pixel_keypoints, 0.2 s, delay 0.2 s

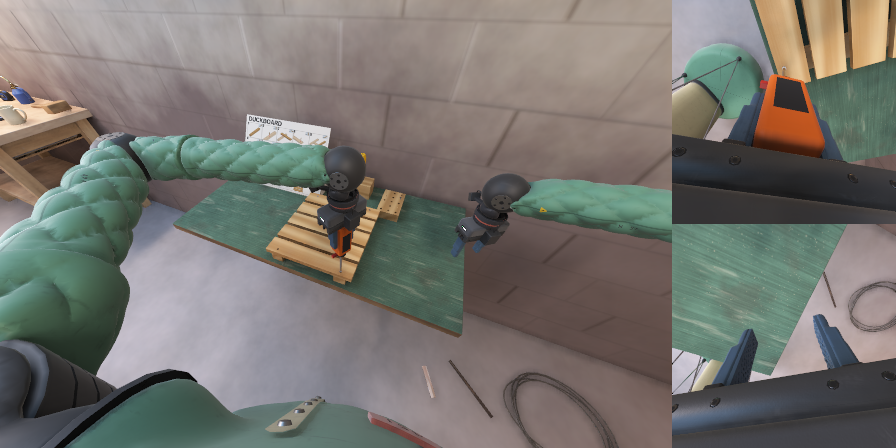R 380 76 653, 0 70 72, 98 -15 15, 61. L 15 39 585, 0 70 72, 79 -44 42, 42. Base. Head 11 45. Camera 649, 0 -70 -71

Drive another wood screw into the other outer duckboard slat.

R648494500 L506476519512519512497532520 B500500500 E500500
